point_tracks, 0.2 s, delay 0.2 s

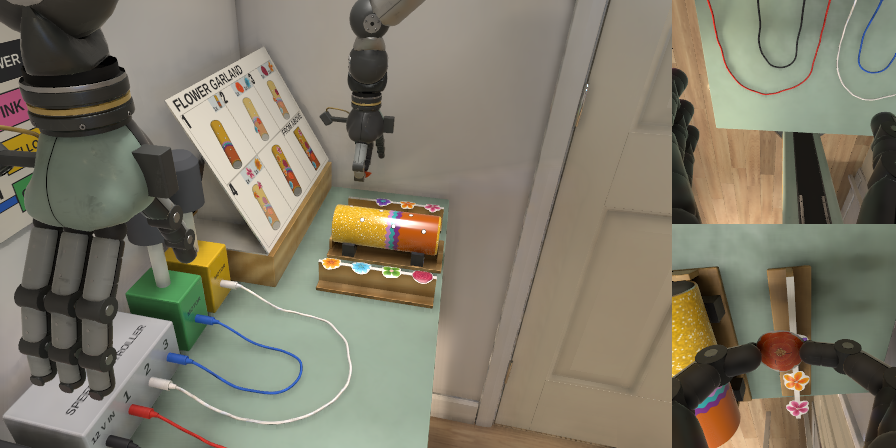R 59 -106 1028, -1 85 52, 24 -51 83, 25, tips 0 -24 129, 23 99 132, 0 18 130, -23 99 132. L -159 59 381, 0 86 52, 25 -50 83, 126, tips 0 76 145, 23 -74 147, 0 -74 147, -23 -74 147. Base. Camera 556, 0 -85 -52
0: (364.6, 119.5, 0.965)
1: (360.3, 178.1, 1.010)
2: (364.3, 169.3, 1.047)
3: (0.000, -0.024, 0.129)
4: (0.023, 0.099, 0.132)
5: (0.000, 0.018, 0.130)
6: (-0.023, 0.099, 0.132)
10: (96.2, 157.7, 0.319)
11: (182.5, 247.8, 0.441)
12: (69.6, 366.9, 0.320)
13: (0.000, 0.076, 0.145)
14: (0.023, -0.074, 0.147)
15: (0.000, -0.074, 0.147)
16: (-0.023, -0.074, 0.147)
base: (0.000, 0.000, 0.000)

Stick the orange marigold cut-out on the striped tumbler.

0: (392.4, 123.1, 0.890)
1: (386.9, 185.9, 0.936)
2: (389.9, 176.9, 0.970)
3: (0.000, -0.022, 0.129)
4: (0.023, 0.098, 0.133)
5: (0.000, 0.016, 0.130)
6: (-0.023, 0.098, 0.133)
10: (96.0, 157.8, 0.318)
11: (182.4, 247.8, 0.441)
12: (69.6, 367.2, 0.320)
